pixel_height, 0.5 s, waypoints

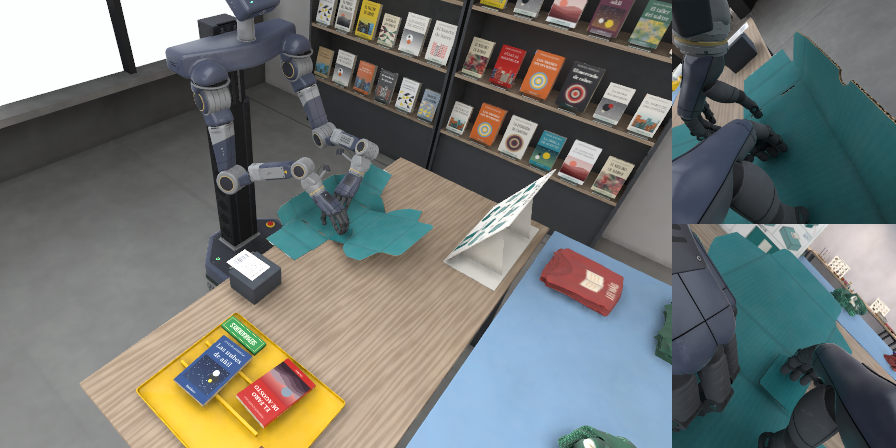R 71 1055 1188, 10 99 -12, 82 -15 -55, 73, tips 15 3 124, 22 91 126, 4 91 125, -12 91 122, -27 93 108. L 99 1071 1324, 0 100 -1, 60 0 80, 69, tips 15 -5 125, 21 -88 126, 4 -90 125, -12 -92 122, -28 -93 108. Base. Camera 1088, 5 66 75, 100 -7 0

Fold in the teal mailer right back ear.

R330220058510500504499t500500500i499500499m500500500r500500500l500500500 L340206007501500500502t500500500i500498500m500500501r500500500l500499500 B500500500
